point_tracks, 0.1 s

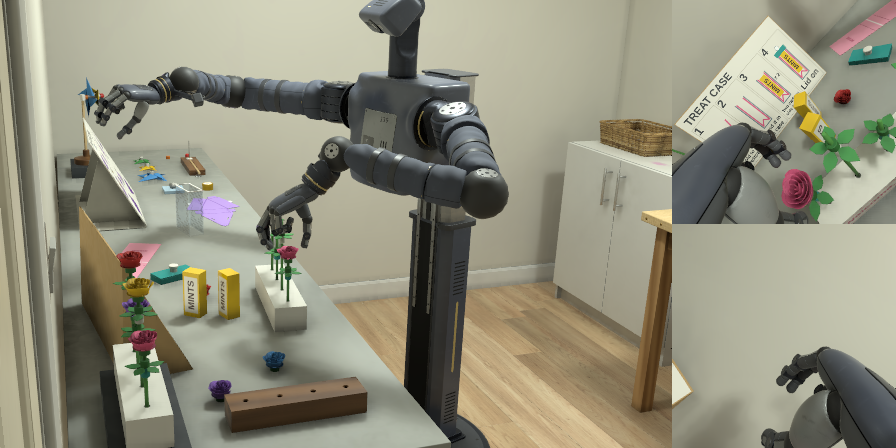R -520 -226 1896, -57 81 -9, -43 -40 -81, 50, tips 15 14 124, 24 79 126, 6 79 125, -10 40 66, -22 39 60. L -106 39 1730, -3 96 29, 100 0 9, 58, tips 14 -8 124, 24 -82 126, 6 -81 125, -10 -40 64, -22 -40 58. Base. Camera 732, 2 -96 -29
0: (142.0, 84.4, 1.908)
1: (120.9, 132.9, 1.925)
2: (101.3, 118.1, 1.868)
3: (0.015, 0.014, 0.124)
4: (0.024, 0.079, 0.126)
5: (0.006, 0.079, 0.125)
6: (-0.010, 0.040, 0.066)
7: (-0.022, 0.039, 0.060)
10: (285.6, 186.3, 1.695)
11: (303.4, 241.2, 1.734)
12: (266.5, 241.2, 1.727)
13: (0.014, -0.008, 0.124)
14: (0.024, -0.082, 0.126)
15: (0.006, -0.081, 0.125)
16: (-0.010, -0.040, 0.064)
17: (-0.022, -0.040, 0.058)
base: (0.000, 0.000, 0.000)

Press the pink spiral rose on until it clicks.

0: (142.0, 84.5, 1.908)
1: (120.9, 133.0, 1.925)
2: (101.3, 118.2, 1.868)
7: (-0.021, 0.039, 0.060)
10: (285.8, 182.0, 1.693)
11: (303.3, 237.0, 1.731)
12: (267.2, 237.0, 1.724)
13: (0.014, -0.011, 0.124)
14: (0.024, -0.083, 0.126)
15: (0.006, -0.082, 0.125)
16: (-0.010, -0.040, 0.066)
17: (-0.021, -0.040, 0.059)
